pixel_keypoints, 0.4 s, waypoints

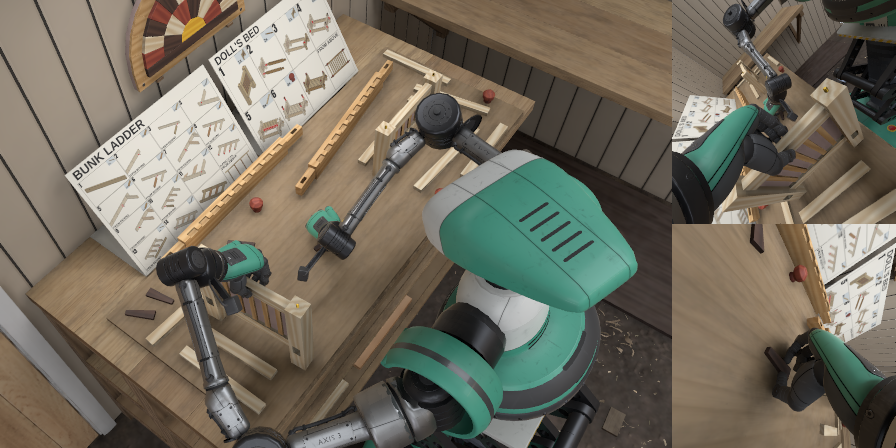R -10 34 1576, 35 26 90, -66 -62 43, 6, tips 18 31 107, 18 61 108, 6 43 67, -10 41 60, -21 41 54. L -158 121 1256, 3 55 84, -72 60 -36, 12, tips 17 -33 124, 21 -61 126, 3 -57 125, -12 -54 122, -28 -54 109. Base. Camera 1320, 0 -58 -82

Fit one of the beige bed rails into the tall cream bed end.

R476499499499526498490513500t500499500i500501500m500501499r500500500l500500500 L408544499414597501421587497t500467484i499515495m502510496r501506498l500500500 B500500500
